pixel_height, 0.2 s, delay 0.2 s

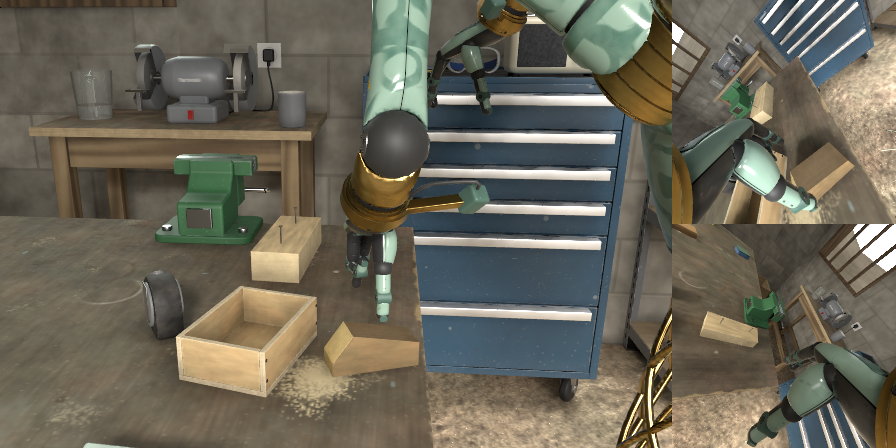R 166 102 875, 0 100 0, -64 0 77, 81, tips 13 -10 103, 18 89 104, 3 90 105. L 34 270 614, 0 100 0, 27 0 -96, 51, tips 13 4 104, 13 -83 106, 5 -37 62. Camera 352, 0 30 95, 100 0 0

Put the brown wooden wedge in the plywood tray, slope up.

R456103250500500500500 L367321047501500499476t500482500i500516500m501500500
